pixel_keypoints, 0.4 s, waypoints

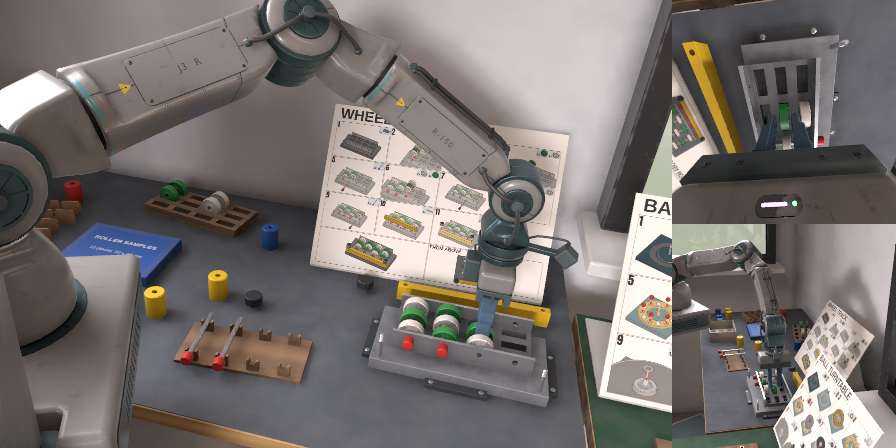R 224 148 947, -7 86 50, -25 47 -84, 20. Base. Camera 648, 7 -87 -50

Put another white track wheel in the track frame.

R628508518615596517613618518 B500500500
